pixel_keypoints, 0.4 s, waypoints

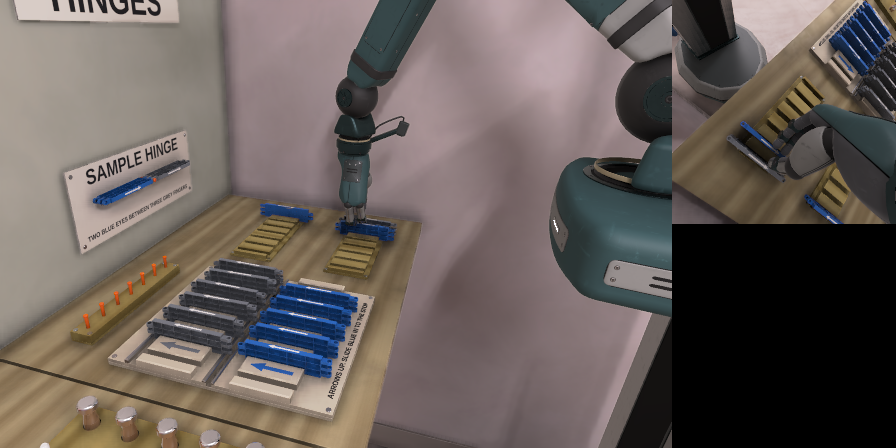R 51 -26 917, 13 50 86, -24 86 -46, 13, tips 15 33 125, 24 61 125, 6 61 125. Base. Camera 414, 4 -91 -41

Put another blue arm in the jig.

R523448508529488505526504509t500500500i500500500m500500500 B500500500
